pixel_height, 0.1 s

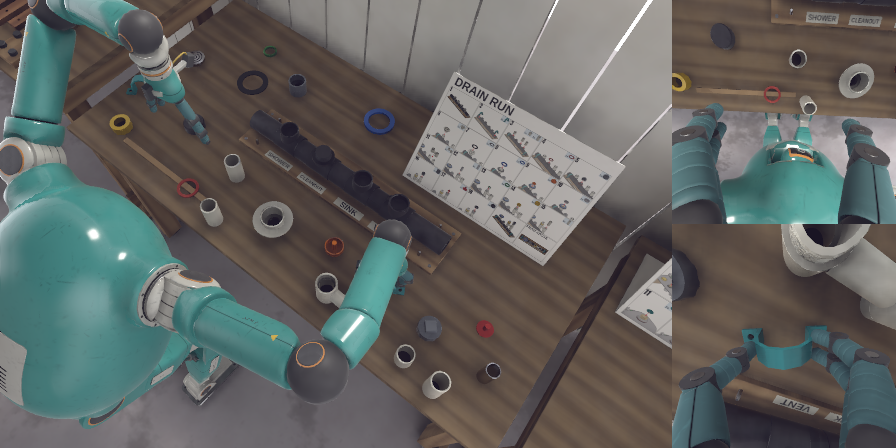R 113 1056 388, 1 100 1, -98 1 19, 58, tips 0 -38 145, 12 37 146, -12 37 146. L -330 823 665, 0 100 0, 78 0 -62, 126, tips 0 75 145, 12 -74 147, -12 -74 147. Base. Camera 1101, 0 89 45, 100 -1 0

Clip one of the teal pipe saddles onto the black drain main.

R382277066500507500485t500514498i500488498m500488498
